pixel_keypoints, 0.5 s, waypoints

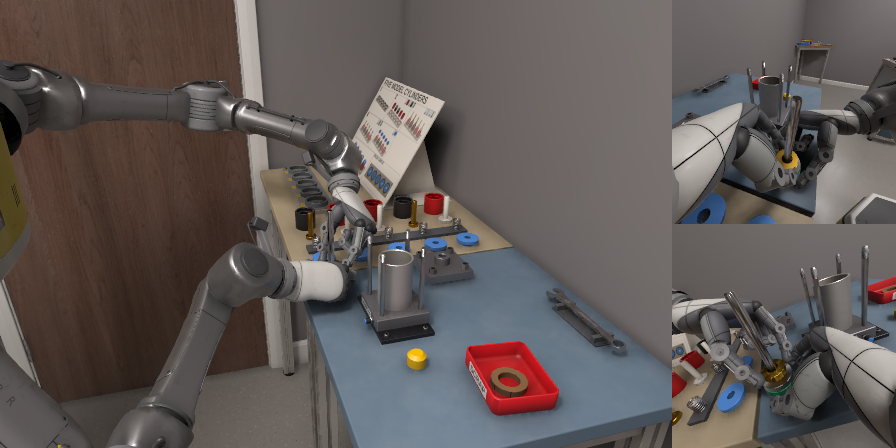R -7 103 938, 14 19 97, 99 4 -15, 27, tips 14 20 134, 17 78 135, 7 48 68, -11 47 60. L -5 70 928, -41 91 -7, -73 -28 62, 21, tips 14 -24 134, 16 -74 135, 7 -48 68, -11 -46 61. Base. Camera 500, -2 -91 -42

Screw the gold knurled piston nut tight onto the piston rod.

R484572502487580500504581502t503525494i503474492m500500500r500500500 L506463521485552497507556511t500503500i500495500m500501511r500502510
